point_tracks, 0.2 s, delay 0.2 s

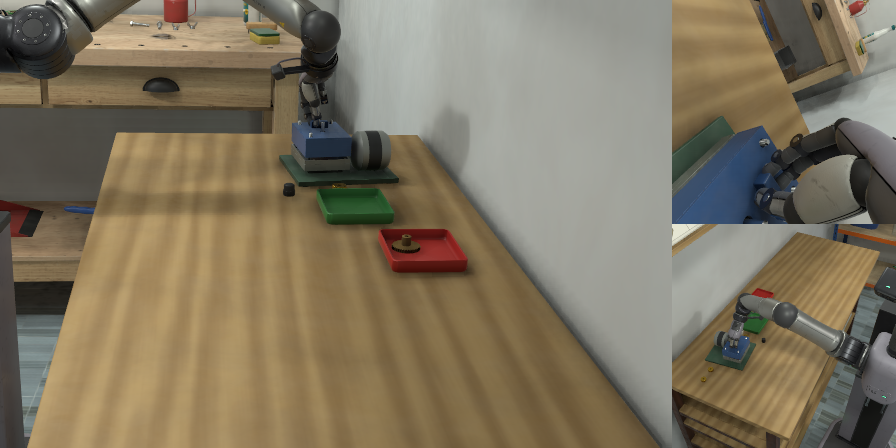R -37 -190 1853, 15 92 37, -25 -32 91, 7, tips 13 29 104, 21 49 105, 5 49 105, -8 37 46. Base. Camera 549, 4 -94 -34
0: (304.2, 54.8, 1.809)
1: (316.4, 120.7, 1.840)
2: (312.9, 117.3, 1.865)
3: (0.013, 0.029, 0.104)
4: (0.021, 0.049, 0.105)
5: (0.005, 0.049, 0.105)
6: (-0.008, 0.037, 0.046)
base: (0.000, 0.000, 0.000)

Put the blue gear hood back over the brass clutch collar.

0: (303.6, 56.9, 1.811)
1: (315.4, 122.4, 1.845)
2: (312.9, 120.0, 1.863)
3: (0.015, 0.041, 0.100)
4: (0.019, 0.042, 0.103)
5: (0.005, 0.043, 0.102)
